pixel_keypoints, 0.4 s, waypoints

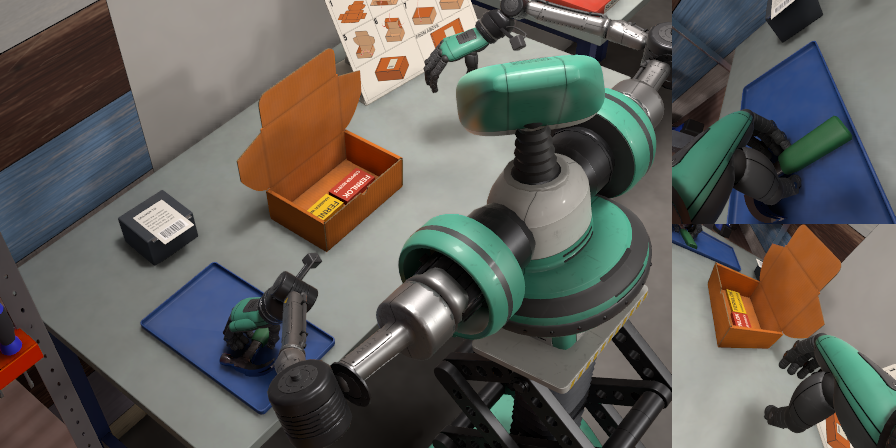R 250 -305 1960, -14 72 68, -98 1 -21, 51, tips 15 14 125, 21 80 125, 4 80 126, -12 80 121, -27 82 109. L -147 219 1693, 6 72 70, 90 27 -35, 34, tips 15 -22 125, 21 -70 126, 4 -72 125, -13 -72 122, -28 -74 109. Base. Camera 2140, -6 -71 -70

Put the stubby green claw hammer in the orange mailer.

R624224500627294500595293500t500499500m500500500l500500500 L415607500432674501413664499t500492500i500503500m500508500r500508500l500508500 B500500500
